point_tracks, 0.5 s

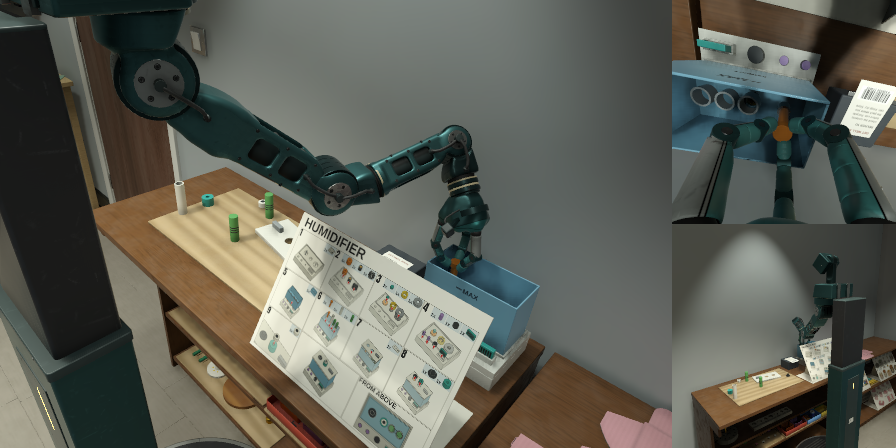R 250 77 1003, -3 86 51, -45 -47 76, 18, tips 0 -18 152, 13 7 152, -16 9 152. Base. Camera 752, 5 -85 -52
0: (464.0, 209.8, 0.942)
1: (460.3, 264.7, 0.989)
2: (448.7, 255.2, 1.018)
3: (0.000, -0.018, 0.152)
4: (0.013, 0.007, 0.152)
5: (-0.016, 0.009, 0.152)
base: (0.000, 0.000, 0.000)

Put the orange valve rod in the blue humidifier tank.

0: (464.1, 209.3, 0.942)
1: (461.1, 264.8, 0.987)
2: (448.2, 254.3, 1.019)
3: (0.000, -0.020, 0.152)
4: (0.014, 0.008, 0.152)
5: (-0.018, 0.010, 0.152)
